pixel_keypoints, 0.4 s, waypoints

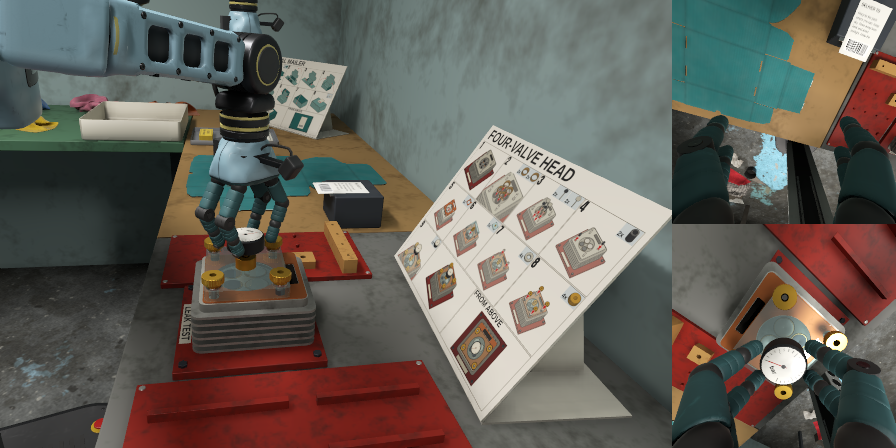R -121 16 642, -7 92 38, -61 27 -75, 42, tips 19 -29 131, 19 29 131, -19 29 130, -19 -29 131. L -205 -327 1067, -7 92 38, 48 37 -80, 112, tips 19 66 131, 19 -66 131, -19 -66 131, -19 66 131. Base. Camera 1213, 7 -92 -38

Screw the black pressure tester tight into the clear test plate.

R409385500402502506416531493t500499501i500500500m500501501r500499501 B500500500
